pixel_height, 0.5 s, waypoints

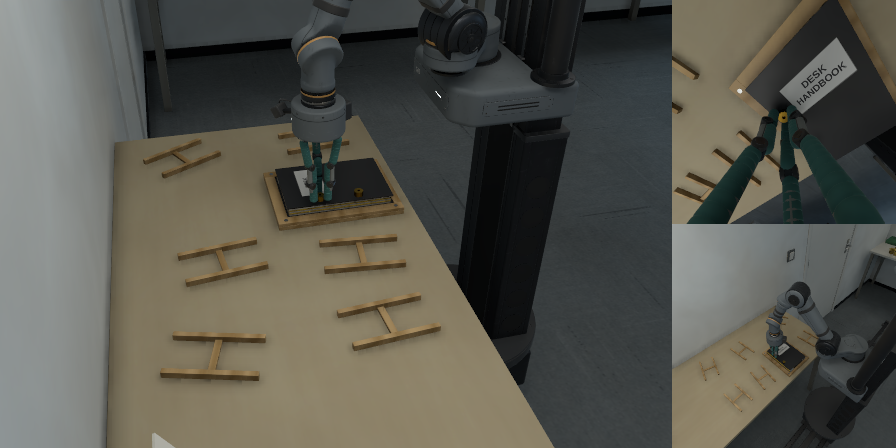R -33 762 1188, 0 100 1, -21 -1 98, 17. Base. Camera 814, 0 58 82, 100 0 0

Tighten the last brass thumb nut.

R319191052500576501495 B500500500
